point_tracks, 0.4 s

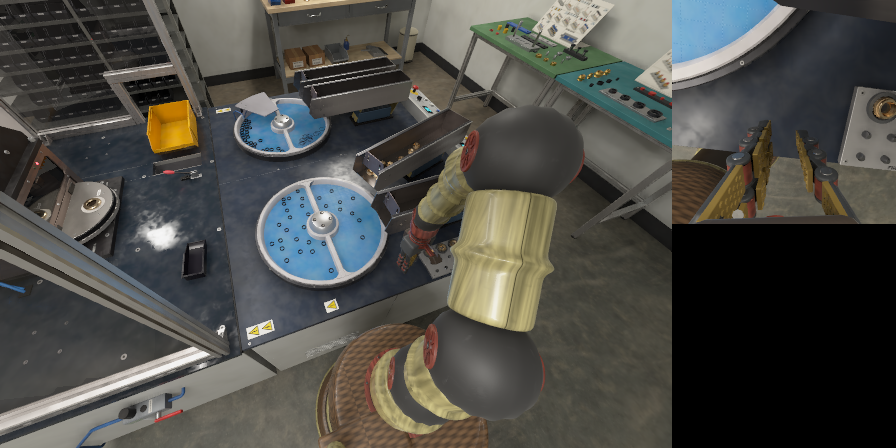R 251 140 930, 1 58 81, 87 -41 28, 27. Base. Camera 902, 0 -58 -81
0: (414.1, 245.3, 0.832)
1: (400.9, 265.7, 0.923)
2: (411.5, 259.8, 0.936)
base: (0.000, 0.000, 0.000)

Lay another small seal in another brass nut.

0: (385.9, 255.7, 0.808)
1: (374.6, 275.7, 0.899)
2: (386.0, 269.7, 0.912)
